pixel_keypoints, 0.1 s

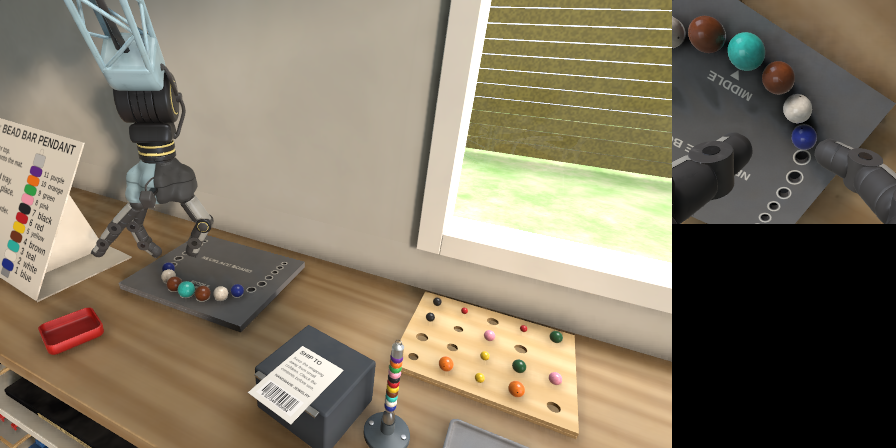R -312 43 785, -3 89 45, -100 1 -8, 45, tips 0 -35 176, 30 122 159, 0 33 178, -30 123 159. Camera 480, 3 -90 -44

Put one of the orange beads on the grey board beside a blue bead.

R351445469378535467340533473t500499500i500502498m500501500r500501499
